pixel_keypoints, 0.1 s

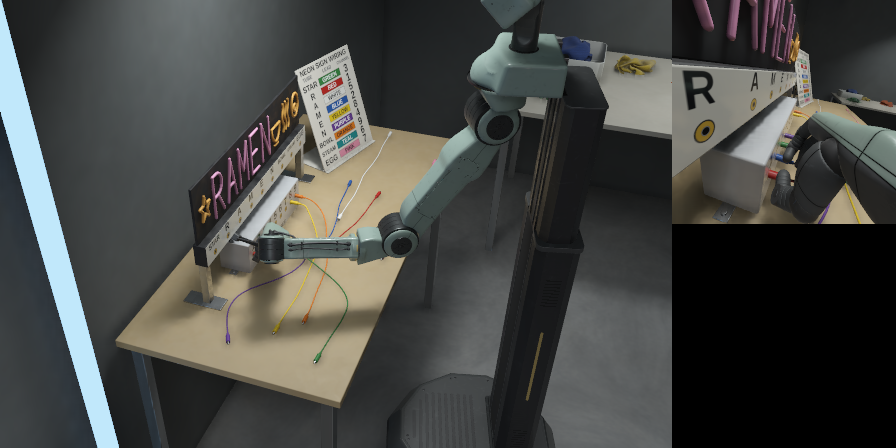R -226 81 2251, -37 49 79, 37 -71 60, 5, tips 22 39 128, 24 74 131, 8 53 89, -14 49 80. Base. Camera 2305, 0 -81 -59

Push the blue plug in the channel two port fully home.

R442502498426539496431527499t500500500i500500500m500500500r500500500
